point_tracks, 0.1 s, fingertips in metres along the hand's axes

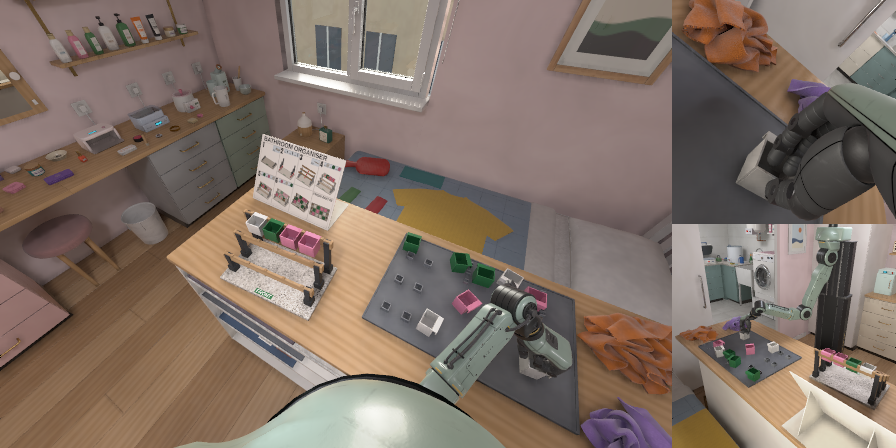R 534 362 723, 8 71 70, 89 26 -37, 13, tips 19 40 148, 31 72 150, 8 73 149, -13 49 80. Base. Camera 845, 0 -68 -73
0: (552.5, 337.6, 0.639)
1: (523.6, 352.9, 0.729)
2: (537.8, 358.3, 0.717)
3 thumb: (0.019, 0.040, 0.148)
4 index: (0.031, 0.072, 0.150)
5 middle: (0.008, 0.073, 0.149)
6 ring: (-0.013, 0.049, 0.080)
base: (0.000, 0.000, 0.000)

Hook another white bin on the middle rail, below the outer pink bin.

0: (549.5, 339.3, 0.647)
1: (523.0, 354.8, 0.736)
2: (533.6, 358.9, 0.727)
3 thumb: (0.019, 0.044, 0.148)
4 index: (0.031, 0.067, 0.150)
5 middle: (0.008, 0.069, 0.149)
6 ring: (-0.013, 0.049, 0.079)
